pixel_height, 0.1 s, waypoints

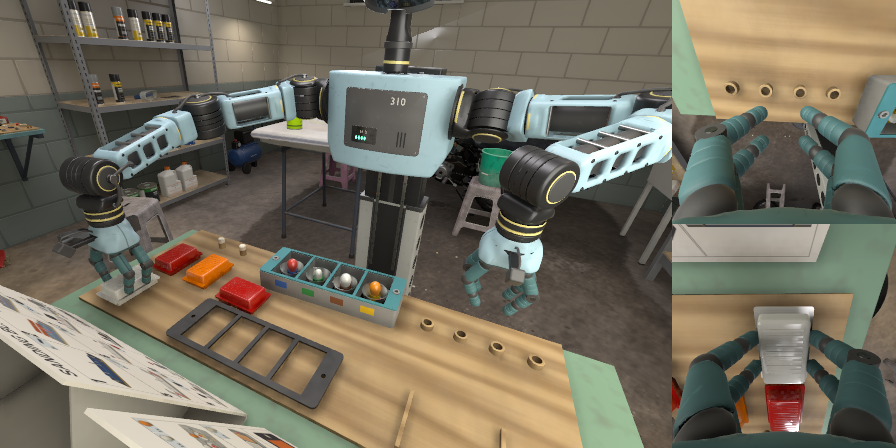R -416 419 524, 0 100 0, -90 0 43, 48, tips 19 -32 131, 19 32 131, -19 32 131, -19 -32 131. L 279 345 416, 5 99 11, -92 0 39, 33, tips 19 25 131, 19 -25 131, -19 -25 131, -19 25 131. Base. Camera 464, 2 47 89, 100 -4 0

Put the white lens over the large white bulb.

R123266072500499500484t500505500i500493499m500494499r500506499 L492295119500499500501i500500500m500500500 B500501500
